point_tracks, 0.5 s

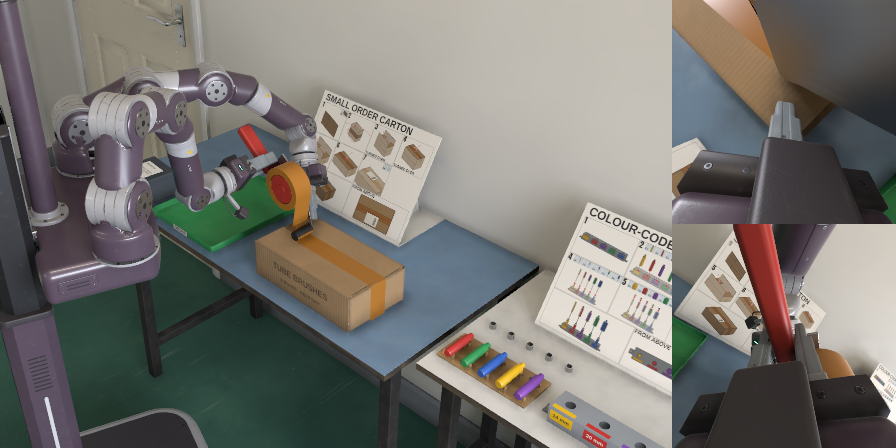R -165 -152 2089, 72 -37 59, 44 -40 -80, 26. L -61 -22 2142, 12 98 -12, -94 16 31, 0. Base. Camera 2014, 0 -84 -54
0: (228.1, 177.6, 2.019)
1: (263.6, 165.0, 2.108)
2: (270.8, 156.3, 2.070)
10: (304.8, 167.2, 2.156)
11: (306.8, 214.7, 2.145)
12: (314.2, 213.4, 2.138)
base: (0.000, 0.000, 0.000)

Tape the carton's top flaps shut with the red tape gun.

0: (212.6, 174.8, 2.069)
1: (249.7, 160.6, 2.148)
2: (252.2, 156.3, 2.132)
10: (304.6, 170.0, 2.160)
11: (306.5, 217.5, 2.149)
12: (314.0, 216.2, 2.143)
